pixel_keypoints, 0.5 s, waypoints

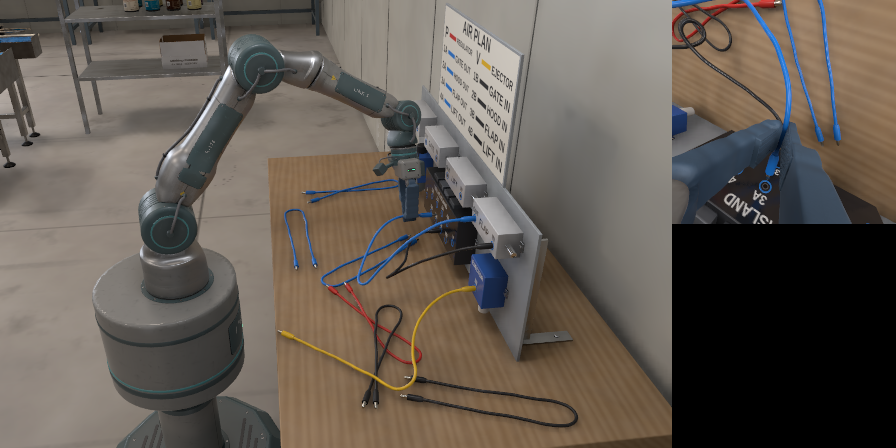R 183 -18 1523, 11 97 21, -14 -20 97, 5. Base. Camera 1663, -1 -87 -50

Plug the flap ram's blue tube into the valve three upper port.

R572415502577487499574484504 B500500500
